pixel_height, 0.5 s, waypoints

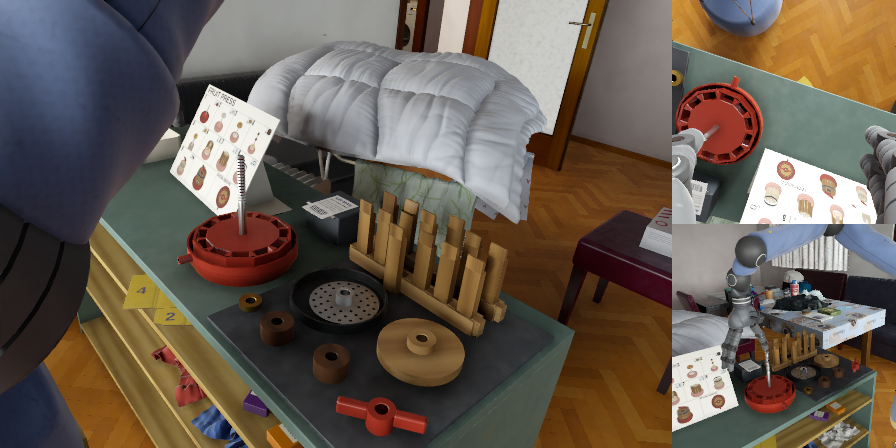R -359 281 983, 0 100 0, -82 0 57, 152, tips 0 -92 177, 15 90 178, -15 90 178. Base. Camera 600, 3 47 88, 100 -6 0

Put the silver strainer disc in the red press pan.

R147106319500500500500 B492525468
